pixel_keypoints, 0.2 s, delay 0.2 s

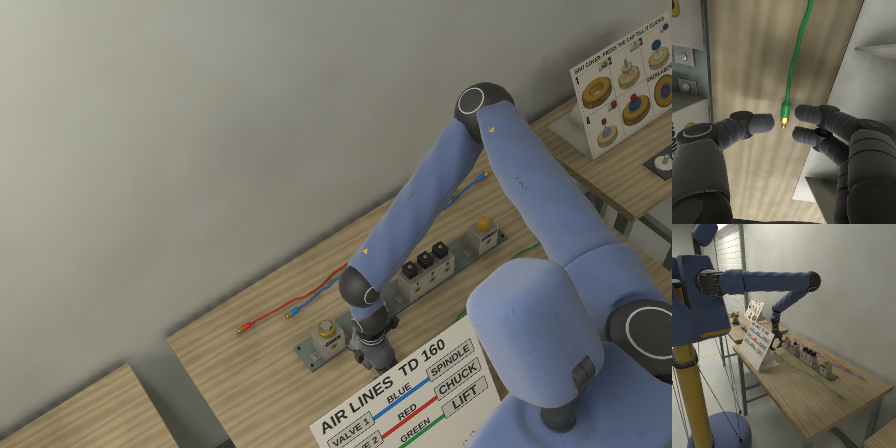R 94 357 1786, 8 61 78, 68 54 -50, 22, tips 0 -23 158, 15 22 160, -15 22 160. Base. Camera 1675, -9 -62 -78

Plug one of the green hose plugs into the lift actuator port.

R536687503531713504545732502t500500500i500500500m500500500
